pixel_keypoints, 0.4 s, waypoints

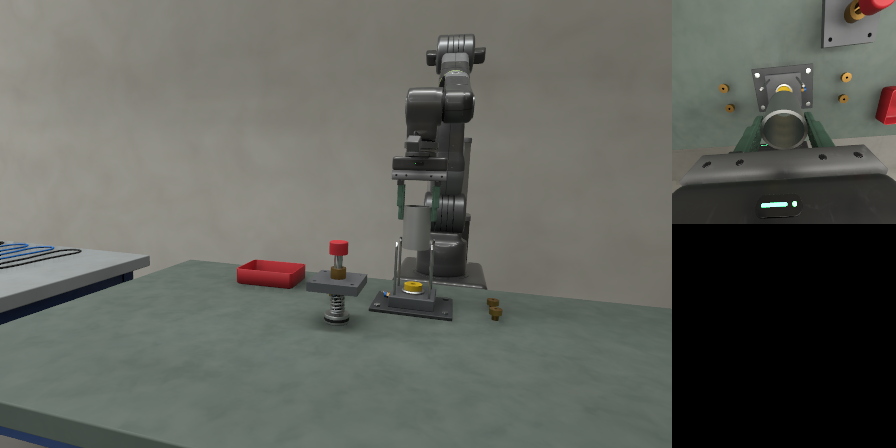R 173 -20 876, -3 99 14, -96 -6 26, 58. Base. Camera 300, 3 -99 -14

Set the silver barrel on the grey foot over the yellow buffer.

R581454512593538514563535510 B500500500
